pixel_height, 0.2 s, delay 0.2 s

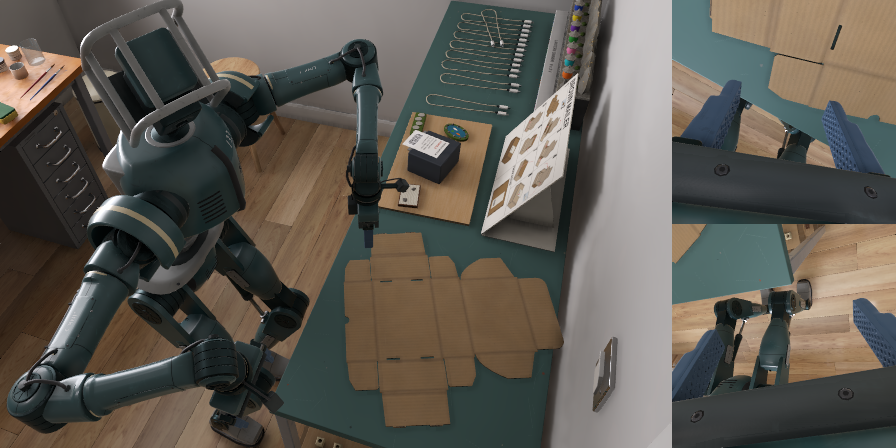R -196 979 468, 10 96 25, -35 27 -90, 110. L 24 1084 927, 0 100 0, 2 0 -100, 70. Base. Camera 1220, -4 75 66, 100 5 0

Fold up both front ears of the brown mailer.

R308380185508488500500 L367230135 B500500500
